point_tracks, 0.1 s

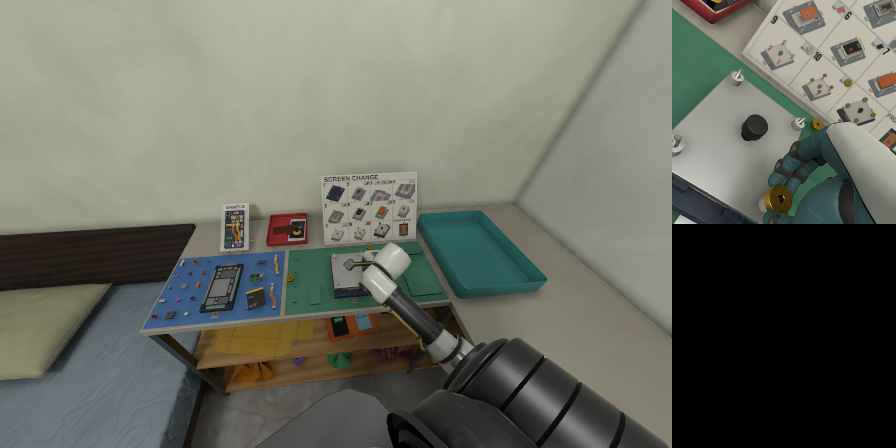R 109 174 754, -2 77 64, -10 -64 76, 18, tips 14 30 124, 24 62 126, 6 63 125, -10 43 56, -22 42 51. Base. Head -32 40. Camera 696, 1 -76 -65
0: (371.7, 250.2, 0.677)
1: (368.4, 279.4, 0.740)
2: (366.1, 270.2, 0.768)
3: (0.014, 0.030, 0.124)
4: (0.024, 0.062, 0.126)
5: (0.006, 0.063, 0.125)
6: (-0.010, 0.043, 0.056)
7: (-0.022, 0.042, 0.051)
base: (0.000, 0.000, 0.000)
head: (-0.551, 0.698)

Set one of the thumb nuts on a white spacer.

0: (371.6, 250.4, 0.677)
1: (368.5, 279.9, 0.738)
2: (366.0, 270.2, 0.769)
3: (0.014, 0.028, 0.124)
4: (0.024, 0.064, 0.126)
5: (0.006, 0.065, 0.125)
head: (-0.548, 0.698)
